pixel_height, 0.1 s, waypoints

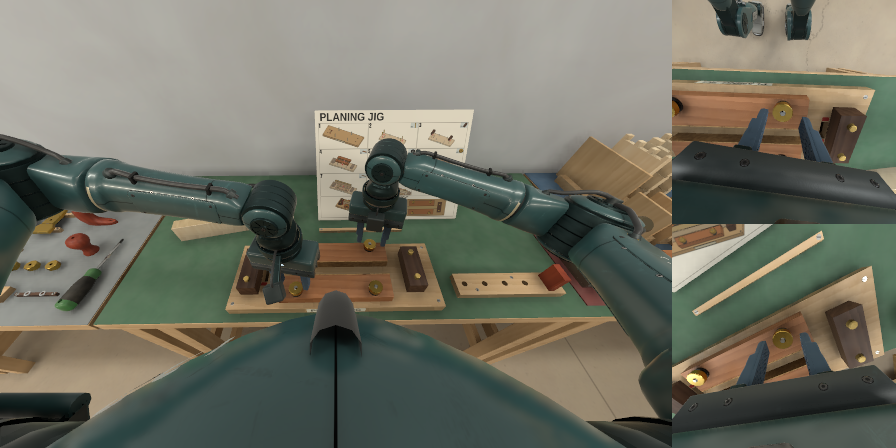R 85 424 326, 0 100 -1, 97 0 -23, 44. L -87 421 214, 0 100 1, -98 0 18, 44. Base. Head 0 49. Camera 510, 0 75 66, 100 0 0

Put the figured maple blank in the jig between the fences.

R405236117500499500500 L271250109500436500500 B500500500 E502499
